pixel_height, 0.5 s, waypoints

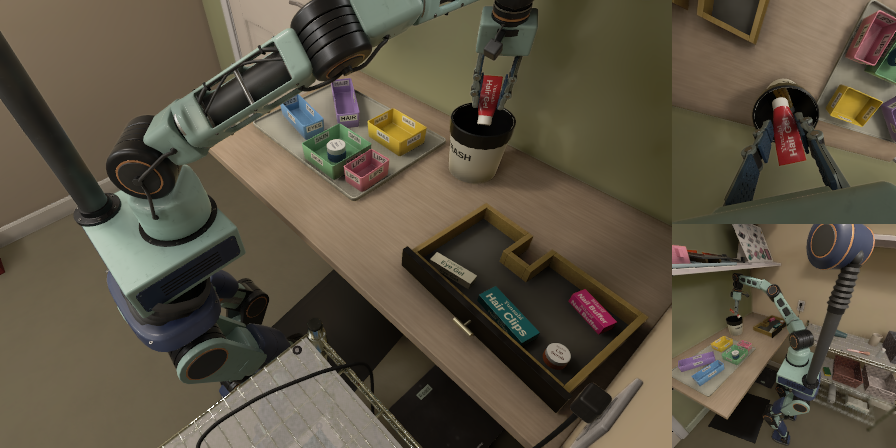R 295 495 806, 4 99 16, -96 0 27, 38. Base. Camera 712, -5 73 68, 100 7 0

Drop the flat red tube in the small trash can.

R487095216501500499494 B500500500
